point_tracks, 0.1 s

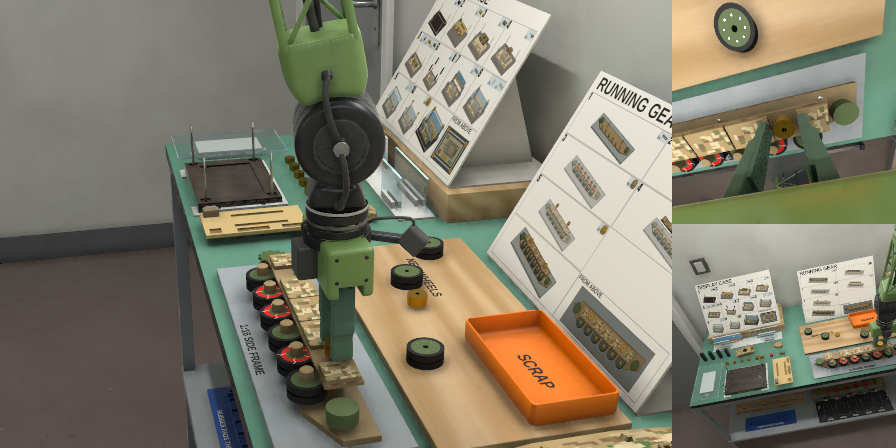R 0 133 1029, -1 92 39, 26 38 -89, 34. Base. Camera 580, 0 -92 -39
0: (335.8, 245.2, 0.983)
1: (328.5, 335.1, 1.054)
2: (341.8, 360.1, 1.005)
base: (0.000, 0.000, 0.000)

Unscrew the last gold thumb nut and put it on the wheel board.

0: (335.6, 245.1, 0.983)
1: (327.4, 335.2, 1.053)
2: (342.6, 359.8, 1.005)
